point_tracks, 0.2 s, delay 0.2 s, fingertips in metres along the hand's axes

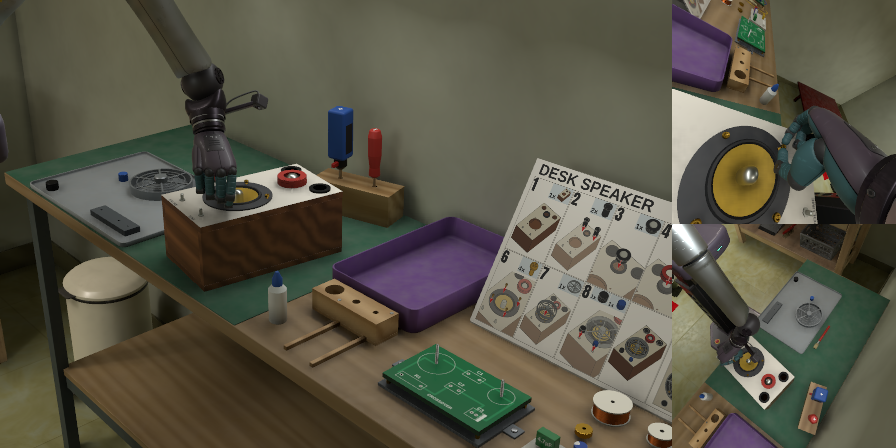R -202 -32 1660, 0 92 39, 27 37 -89, 0, tips 18 34 106, 19 55 108, 6 44 72, -10 41 64, -21 39 58. Base. Camera 821, 1 -90 -43
0: (221.6, 142.9, 1.613)
1: (223.7, 203.7, 1.669)
2: (225.5, 207.7, 1.651)
3 thumb: (0.018, 0.034, 0.106)
4 index: (0.019, 0.055, 0.108)
5 middle: (0.006, 0.044, 0.072)
6 ring: (-0.010, 0.041, 0.064)
7 little: (-0.021, 0.039, 0.058)
base: (0.000, 0.000, 0.000)

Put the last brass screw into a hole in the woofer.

0: (222.0, 144.3, 1.614)
1: (224.1, 205.1, 1.669)
2: (225.9, 209.1, 1.651)
4 index: (0.019, 0.054, 0.107)
7 little: (-0.021, 0.040, 0.059)
